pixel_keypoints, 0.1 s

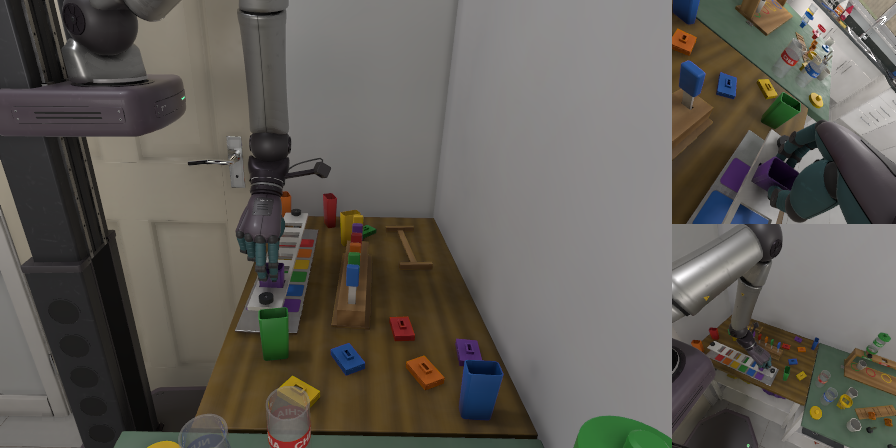R -120 84 787, -3 91 41, -5 41 -91, 24, tips 15 27 124, 23 66 125, 6 66 125, -10 43 56, -22 42 50. Camera 493, 1 -91 -42

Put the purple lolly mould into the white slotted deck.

R432476499437555502433575496t500497500i500503500m500503500r500499500l501499500
